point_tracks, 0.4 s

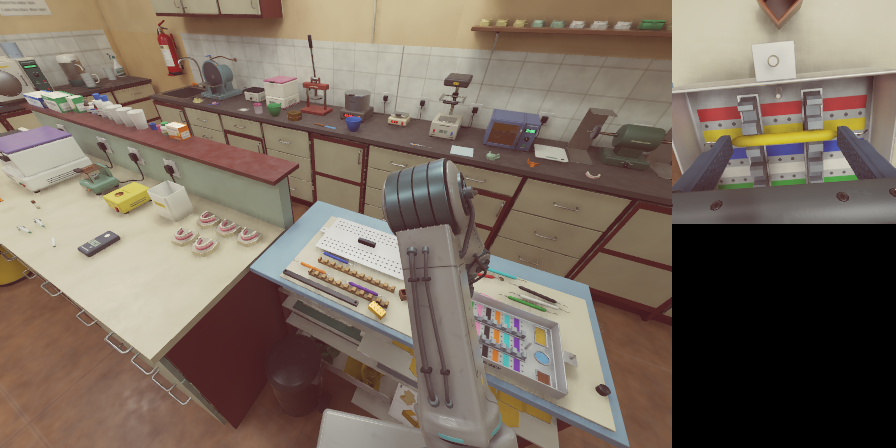R 319 247 764, 0 77 64, 47 -57 68, 103. Base. Camera 724, 0 -77 -64
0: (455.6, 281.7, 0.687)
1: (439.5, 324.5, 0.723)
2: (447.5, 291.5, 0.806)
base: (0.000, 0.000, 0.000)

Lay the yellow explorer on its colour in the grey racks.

0: (455.3, 282.3, 0.689)
1: (439.2, 326.1, 0.721)
2: (447.2, 291.1, 0.810)
